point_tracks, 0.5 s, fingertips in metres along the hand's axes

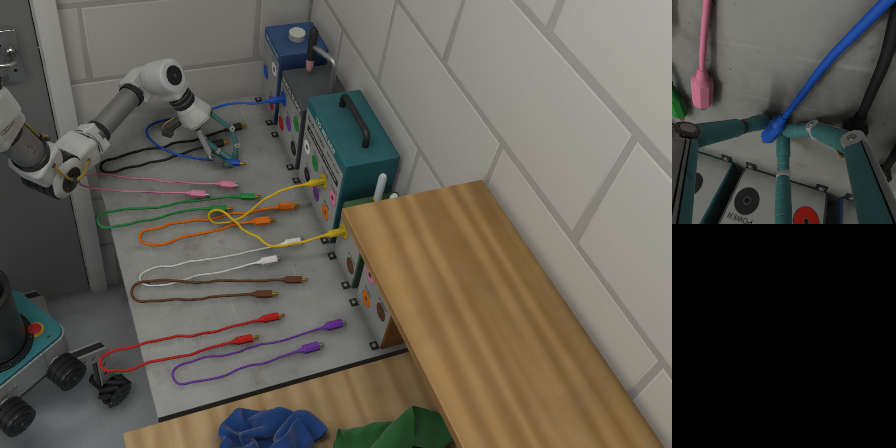R -276 -173 1915, 45 60 66, 3 -75 66, 11, tips 0 -24 200, 3 3 200, -6 3 201. Base. Camera 1372, 13 -65 -75
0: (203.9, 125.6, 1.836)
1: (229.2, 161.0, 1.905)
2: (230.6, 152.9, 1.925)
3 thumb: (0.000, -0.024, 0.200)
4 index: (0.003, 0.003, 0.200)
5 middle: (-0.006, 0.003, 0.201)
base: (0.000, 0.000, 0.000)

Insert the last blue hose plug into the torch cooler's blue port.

0: (204.3, 99.5, 1.791)
1: (230.9, 137.4, 1.859)
2: (232.3, 124.4, 1.889)
3 thumb: (0.000, -0.002, 0.191)
4 index: (-0.026, -0.014, 0.183)
5 middle: (0.026, -0.015, 0.183)
